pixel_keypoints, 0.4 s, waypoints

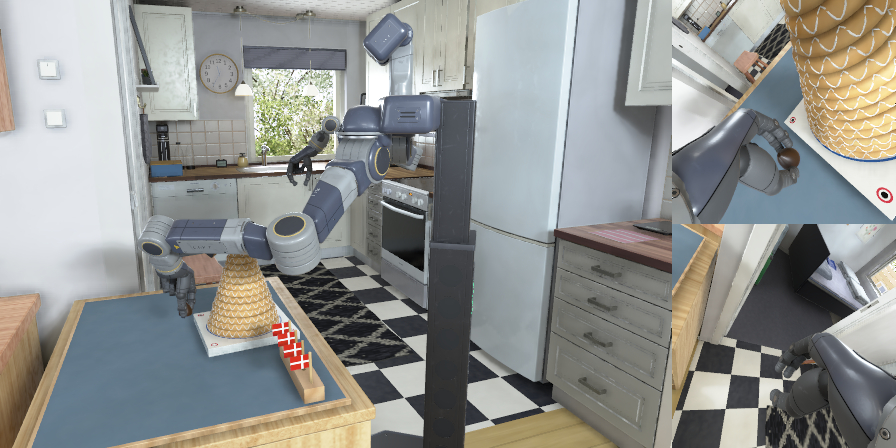R -132 -154 1816, 0 97 23, -100 -2 8, 23, tips 15 28 124, 24 66 125, 6 65 125, -10 40 66, -22 39 60. L -359 201 1177, 0 97 22, 7 22 -97, 25, tips 16 -26 124, 24 -66 125, 6 -66 125, -9 -40 59, -21 -39 54. Base. Camera 547, -1 -97 -22

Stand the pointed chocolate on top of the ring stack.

R463387500468436500460436500t500500500i500500500m500500500r500500499l500500500 L359495494361572501365566488t500487497i500504499m500507498r500499497l500499498 B500500500
